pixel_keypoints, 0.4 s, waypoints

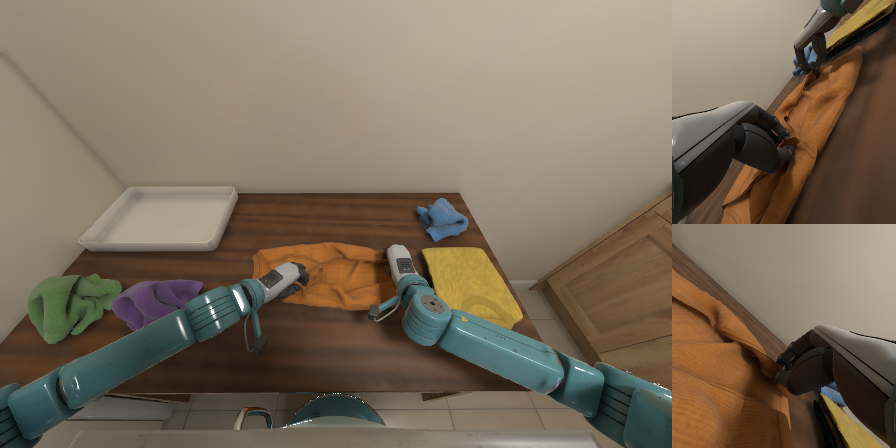R 142 102 609, -1 20 98, 0 -98 20, 0, tips 17 44 122, 22 57 125, 4 53 124. L -95 157 571, 21 42 88, -58 78 -23, 0, tips 18 -45 120, 23 -59 124, 5 -55 122. Base. Head 0 49. Camera 1353, 0 -66 -75

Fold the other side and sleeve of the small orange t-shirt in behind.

R564551501551560500551549500t503529484i497475488m501490494 L435588489459597498462587494t503474487i498523491m500508497 B499500500 E501500
